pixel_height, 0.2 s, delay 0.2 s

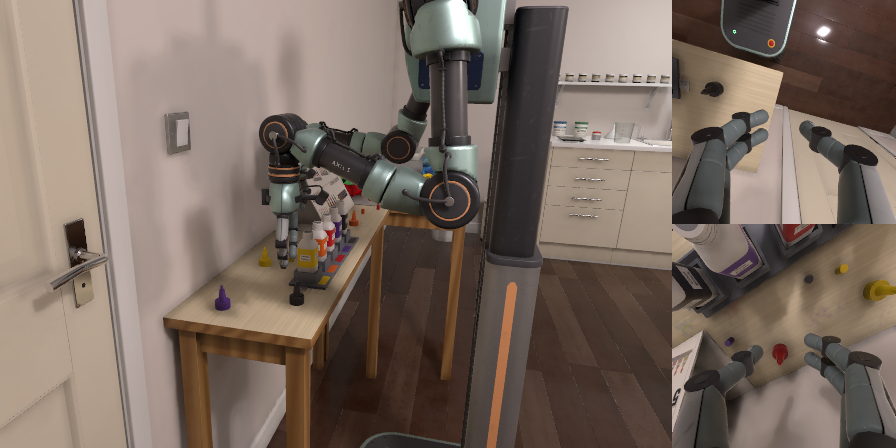R -121 385 1471, -1 100 0, -65 -1 -76, 45, tips 0 -32 146, 12 30 147, -12 30 147. L -92 330 892, 0 100 0, -2 0 -100, 34, tips 0 26 145, 12 -25 146, -12 -25 146. Base. Camera 513, 1 28 96, 100 -2 0

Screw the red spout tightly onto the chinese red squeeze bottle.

R283214090502450502500t500500500i500500500m500500500 L284254183500500500501t500501500i500500500m500500500 B500500500
